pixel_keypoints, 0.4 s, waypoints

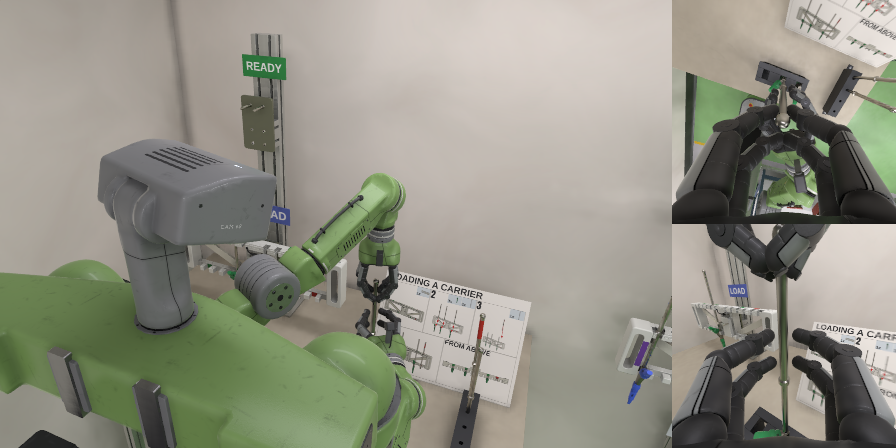R 94 233 1152, -15 -46 88, 99 -5 14, 19, tips 19 -17 147, 18 17 147, -18 17 147, -18 -17 147. L 95 160 1101, -2 89 46, 100 5 -6, 5, tips 19 9 147, 18 -12 147, -18 -6 146, -18 5 145. Base. Camera 1056, 2 -89 -46

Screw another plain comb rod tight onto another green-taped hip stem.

R549691500531641501543639500t500505500i500495500m500495500r500505500 L542535501542601501535600500t500487494i500518492m500513494r500487494 B500500500
